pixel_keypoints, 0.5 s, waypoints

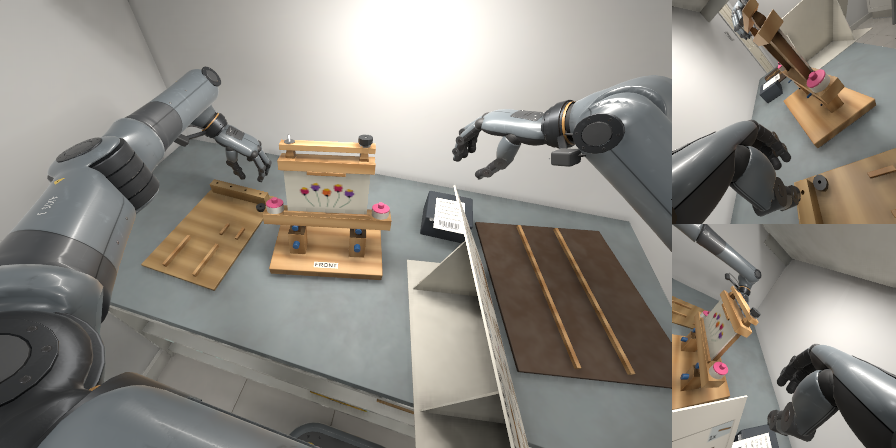R 258 -117 542, -16 48 86, -57 -76 31, 34, tips 17 22 123, 26 72 125, 6 73 125, -15 72 121. L -232 -134 781, 1 65 76, -100 -4 5, 34, tips 17 -22 124, 26 -72 124, 6 -72 124, -13 -40 67. Base. Head 17 49. Camera 630, 0 -66 -75

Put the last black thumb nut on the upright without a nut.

R678330501645423499623391502t500499500i500500500m500500500r500500500 L410401562409452555430454555t500500500i500499500m500500500r500500500 B500500500
